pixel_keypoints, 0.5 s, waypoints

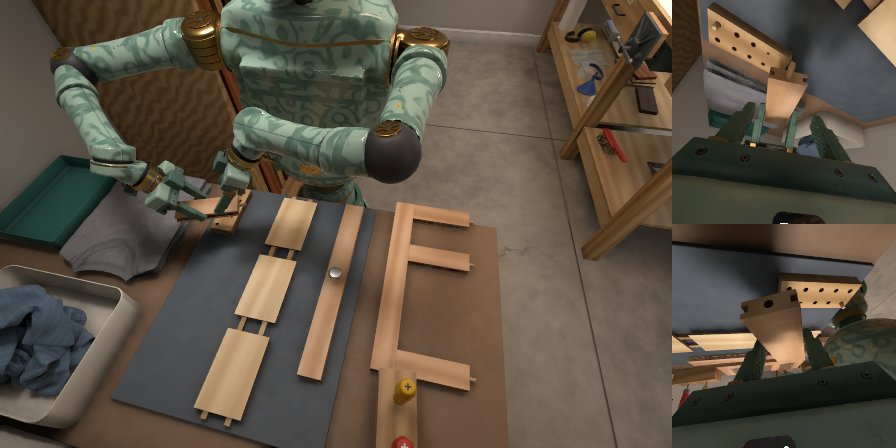R -327 -42 834, 58 43 69, -11 -80 59, 50. L -267 -68 801, -55 55 63, 11 79 -60, 78. Base. Camera 1569, -3 -60 -80

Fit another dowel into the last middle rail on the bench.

R320436500364487503368459496 L396424546377495544381449540 B500500500
